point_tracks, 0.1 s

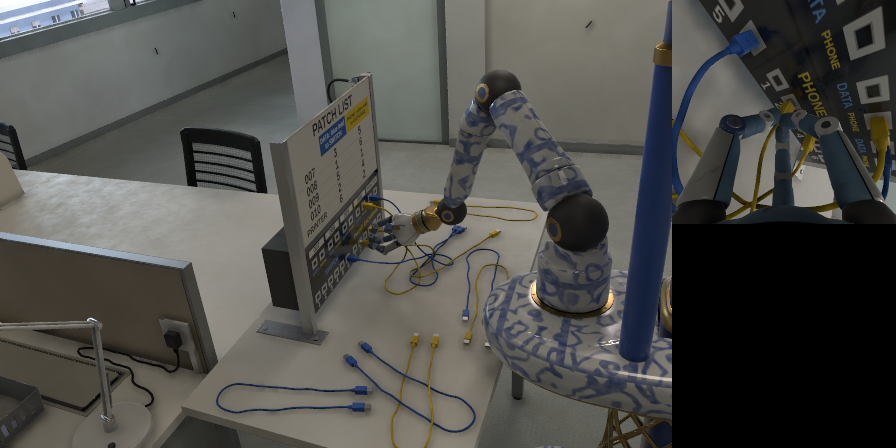R 101 47 1682, -74 32 59, 9 -82 56, 1, tips 0 -11 146, 2 1 141, -11 4 146. Base. Camera 938, -12 -87 -47
0: (407.9, 226.3, 1.612)
1: (371.9, 243.5, 1.677)
2: (372.4, 237.0, 1.688)
3: (0.000, -0.011, 0.146)
4: (0.002, 0.001, 0.141)
5: (-0.011, 0.004, 0.146)
base: (0.000, 0.000, 0.000)

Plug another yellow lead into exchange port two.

0: (404.2, 226.5, 1.615)
1: (368.2, 243.3, 1.680)
2: (368.6, 237.1, 1.691)
3: (0.000, -0.007, 0.144)
4: (0.004, 0.002, 0.143)
5: (-0.003, 0.001, 0.143)
